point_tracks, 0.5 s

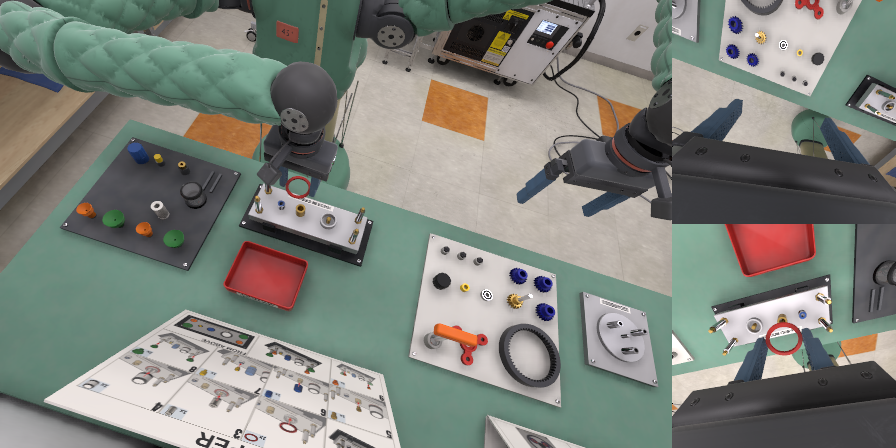R -72 -76 601, -14 43 89, -94 -33 1, 49. L 375 -37 530, -13 43 89, -98 -18 -6, 110. Base. Camera 678, 13 -43 -89
0: (300.4, 142.0, 0.494)
1: (314.7, 189.4, 0.600)
2: (280.7, 177.5, 0.601)
10: (624.9, 157.0, 0.423)
11: (520.5, 193.8, 0.526)
12: (592.7, 208.1, 0.534)
base: (0.000, 0.000, 0.000)

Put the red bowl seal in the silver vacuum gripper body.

0: (338.6, 163.2, 0.524)
1: (345.0, 204.6, 0.630)
2: (314.5, 194.1, 0.631)
10: (624.7, 157.0, 0.423)
11: (520.4, 193.8, 0.526)
12: (592.6, 208.1, 0.534)
